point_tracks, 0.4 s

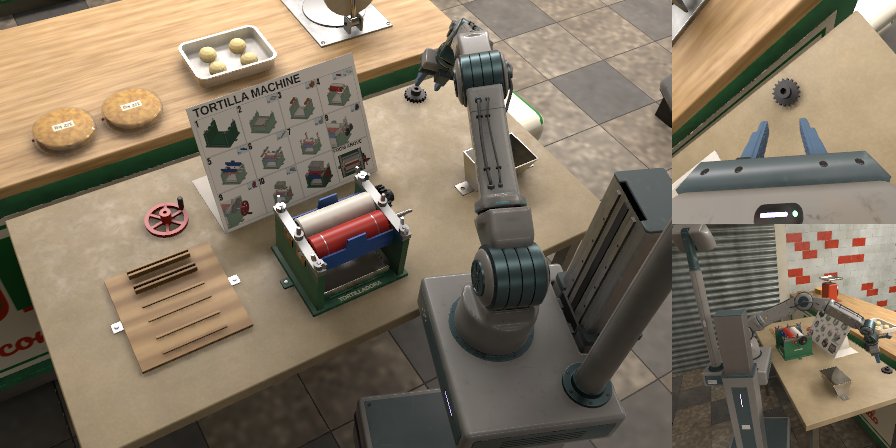R 242 -370 1875, -27 30 91, 96 18 22, 44. Base. Camera 2103, 4 -64 -76
0: (446.0, 59.0, 1.765)
1: (415.8, 79.6, 1.868)
2: (438.3, 85.1, 1.882)
base: (0.000, 0.000, 0.000)

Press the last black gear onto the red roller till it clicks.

0: (425.5, 63.3, 1.807)
1: (406.1, 81.9, 1.923)
2: (429.5, 83.5, 1.925)
